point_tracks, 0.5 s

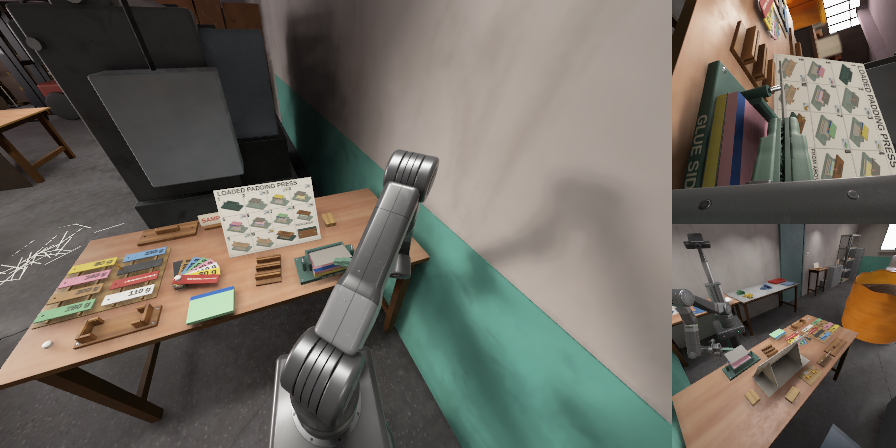R 5 142 840, -95 -4 30, -10 -90 -42, 1. Base. Camera 763, 0 -77 -64
0: (368.3, 263.7, 0.804)
1: (336.6, 263.1, 0.845)
2: (336.1, 258.5, 0.836)
base: (0.000, 0.000, 0.000)

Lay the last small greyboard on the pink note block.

0: (365.9, 264.3, 0.830)
1: (335.3, 263.7, 0.870)
2: (334.8, 259.3, 0.862)
